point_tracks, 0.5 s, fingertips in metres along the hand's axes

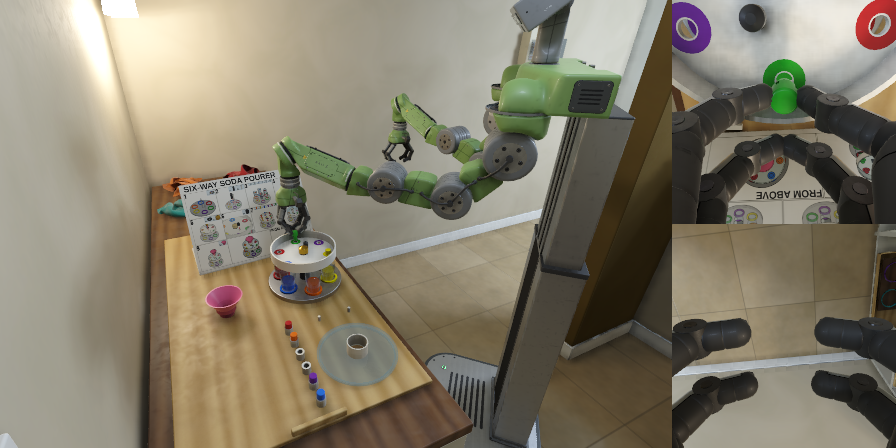R 280 -283 1677, 1 89 46, -95 16 -28, 34, tips 19 -25 130, 18 25 130, -18 24 130, -18 -25 130. L -138 15 1191, 1 89 45, -93 18 -33, 12, tips 18 14 146, 18 -14 146, -18 -5 146, -18 5 146. Base. Camera 719, -1 -89 -46
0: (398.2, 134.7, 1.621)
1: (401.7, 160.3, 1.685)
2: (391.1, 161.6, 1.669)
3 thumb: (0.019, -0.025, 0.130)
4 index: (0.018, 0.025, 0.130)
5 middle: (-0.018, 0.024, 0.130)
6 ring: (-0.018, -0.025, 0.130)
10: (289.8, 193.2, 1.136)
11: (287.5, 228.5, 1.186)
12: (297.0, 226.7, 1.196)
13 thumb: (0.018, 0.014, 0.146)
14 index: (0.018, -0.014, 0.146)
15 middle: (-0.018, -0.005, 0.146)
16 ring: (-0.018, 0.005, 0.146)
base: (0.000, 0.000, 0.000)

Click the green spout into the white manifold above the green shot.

0: (398.2, 134.7, 1.621)
1: (401.7, 160.3, 1.685)
2: (391.0, 161.6, 1.669)
3 thumb: (0.019, -0.026, 0.130)
4 index: (0.018, 0.026, 0.131)
5 middle: (-0.018, 0.025, 0.130)
6 ring: (-0.018, -0.025, 0.131)
10: (290.0, 196.6, 1.142)
11: (289.4, 231.3, 1.193)
12: (295.4, 230.1, 1.199)
13 thumb: (0.018, -0.001, 0.140)
14 index: (0.019, 0.007, 0.137)
15 middle: (-0.018, 0.014, 0.135)
16 ring: (-0.018, -0.014, 0.135)
